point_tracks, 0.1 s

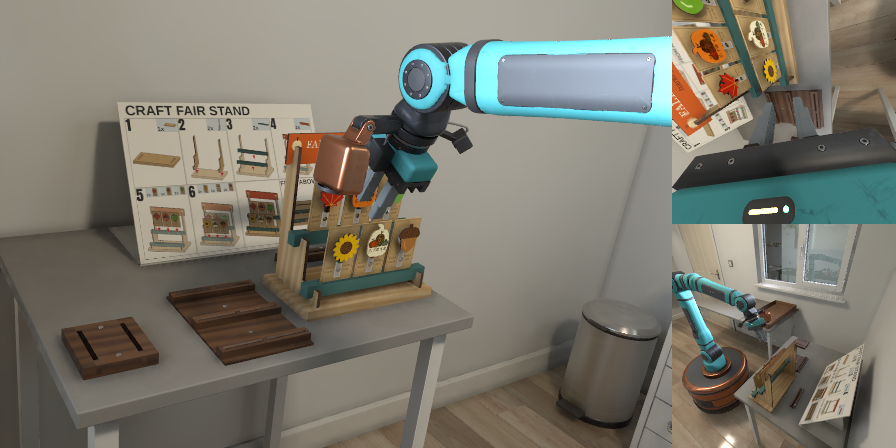R 53 -32 983, -35 68 64, 44 73 -53, 26. Camera 518, 13 -93 -33
0: (405.2, 139.1, 0.906)
1: (363.6, 190.4, 0.995)
2: (378.2, 212.6, 0.970)

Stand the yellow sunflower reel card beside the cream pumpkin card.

0: (420.6, 146.2, 0.885)
1: (374.4, 193.4, 0.977)
2: (388.6, 217.4, 0.954)
